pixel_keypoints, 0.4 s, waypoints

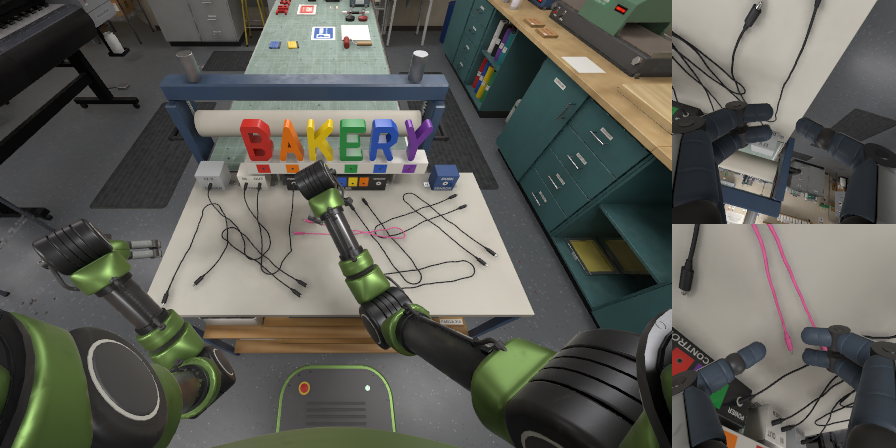R -42 -34 811, -10 53 84, -40 75 -52, 32, tips 0 -25 130, 12 24 130, -12 24 130. L -488 74 662, 11 10 99, -98 19 9, 21, tips 0 20 130, 12 -18 131, -12 -18 131. Base. Head 0 55. Camera 720, 0 -57 -82

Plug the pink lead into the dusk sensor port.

R470443529473473521470488527t500500500i500500500m500500500 L266542500307543499319539500t500500500i500500500m500499500
